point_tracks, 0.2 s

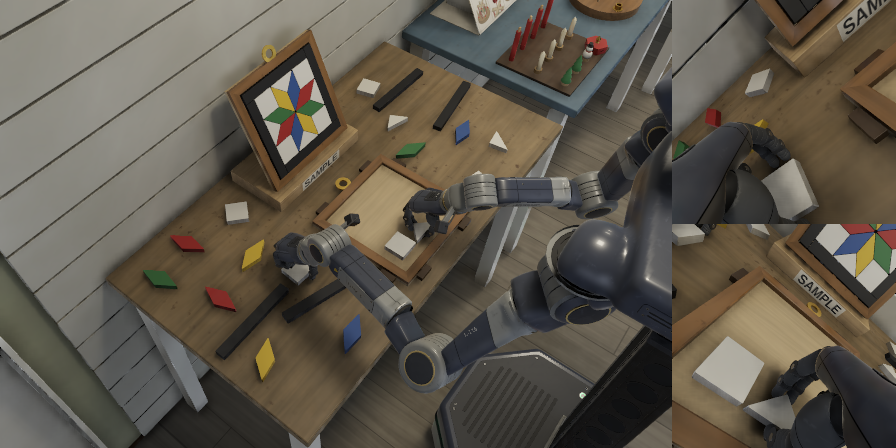R 203 10 1510, 0 59 81, -80 -49 36, 27, tips 15 25 124, 24 66 126, 6 68 126, -10 42 58, -22 41 52. L -85 96 1455, 1 60 80, 74 54 -41, 64, tips 15 -7 124, 24 -86 125, 6 -86 125, -10 -40 66, -22 -39 59. Base. Camera 1243, 0 -60 -80
0: (424.8, 196.0, 1.413)
1: (427.2, 231.8, 1.502)
2: (410.9, 222.3, 1.519)
3: (0.015, 0.025, 0.124)
4: (0.024, 0.066, 0.126)
5: (0.006, 0.068, 0.126)
6: (-0.010, 0.042, 0.058)
7: (-0.022, 0.041, 0.052)
10: (295.6, 234.2, 1.359)
11: (311.5, 274.6, 1.438)
12: (285.9, 254.2, 1.472)
13: (0.015, -0.007, 0.124)
14: (0.024, -0.086, 0.125)
15: (0.006, -0.086, 0.125)
16: (-0.010, -0.040, 0.066)
17: (-0.022, -0.039, 0.059)
base: (0.000, 0.000, 0.000)

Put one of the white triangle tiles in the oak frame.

0: (424.7, 196.0, 1.414)
1: (424.7, 230.3, 1.505)
2: (413.3, 223.7, 1.516)
3: (0.015, 0.026, 0.124)
4: (0.024, 0.065, 0.126)
5: (0.006, 0.067, 0.126)
6: (-0.010, 0.041, 0.058)
7: (-0.021, 0.040, 0.053)
10: (295.5, 234.4, 1.360)
11: (309.9, 273.5, 1.441)
12: (287.3, 255.5, 1.471)
13: (0.015, -0.012, 0.124)
14: (0.024, -0.081, 0.125)
15: (0.006, -0.081, 0.125)
17: (-0.021, -0.039, 0.059)
